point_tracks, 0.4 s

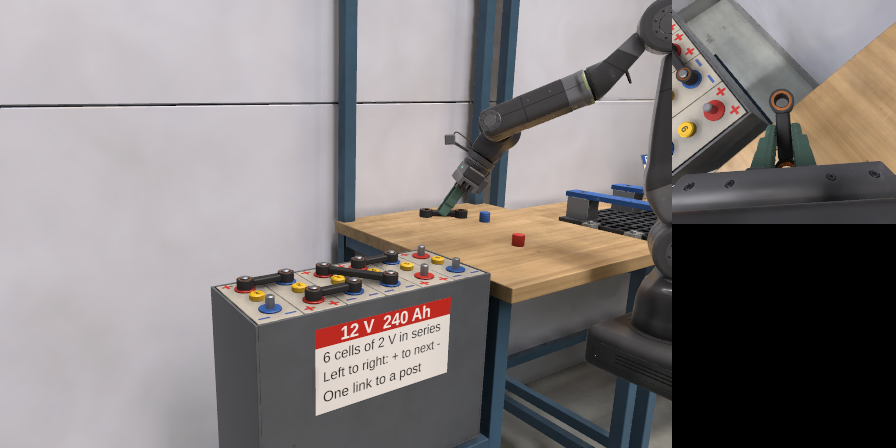R 259 -34 1329, -55 80 24, 8 -24 97, 17. Base. Camera 1236, 0 -97 -23
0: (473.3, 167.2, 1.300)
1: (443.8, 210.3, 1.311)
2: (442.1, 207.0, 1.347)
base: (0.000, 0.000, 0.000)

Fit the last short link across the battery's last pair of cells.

0: (472.9, 172.9, 1.217)
1: (444.0, 219.7, 1.219)
2: (440.7, 217.7, 1.238)
